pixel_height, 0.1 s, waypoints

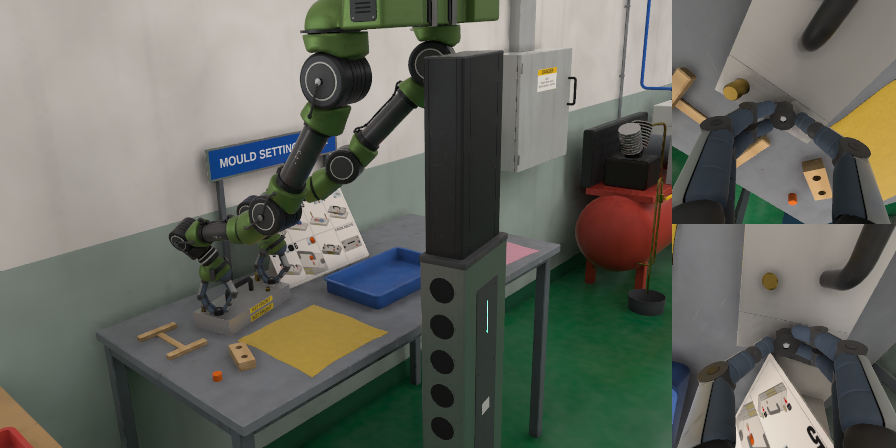R -245 764 1900, -10 99 4, -97 -11 20, 19, tips 0 -18 144, 12 17 146, -12 20 147. L -378 762 1686, -2 100 1, 100 2 -3, 21, tips 0 20 145, 12 -18 146, -12 -18 146. Base. Camera 833, -2 30 95, 100 5 0

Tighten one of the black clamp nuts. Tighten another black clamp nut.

R271277069490627494485t500526488i500480491m500472487 L217307069499618502485t500477490i500518493m500518493 B500500500
